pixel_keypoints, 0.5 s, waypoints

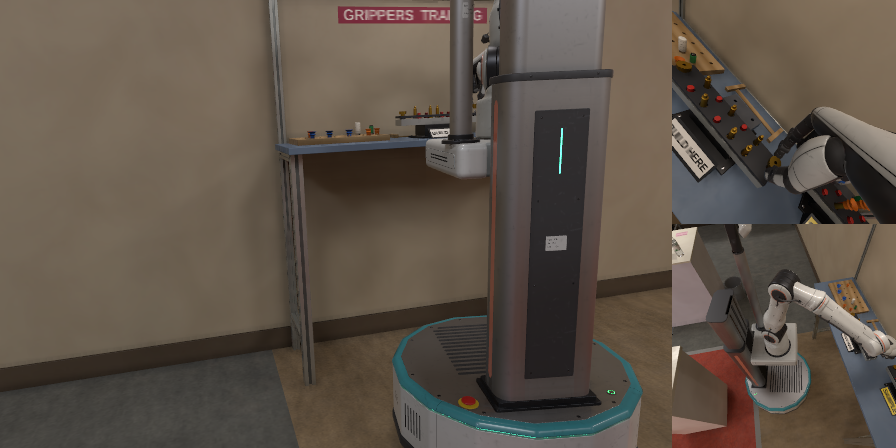R 522 -453 1796, 6 97 25, -51 -19 84, 5, tips 33 44 179, 32 86 181, 8 57 91, -14 54 84, -30 54 77. Base. Camera 934, -5 -98 -21

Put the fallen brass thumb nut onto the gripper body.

R640267501641317503637317498t500508498i499490497m500499500r500500499l500500500
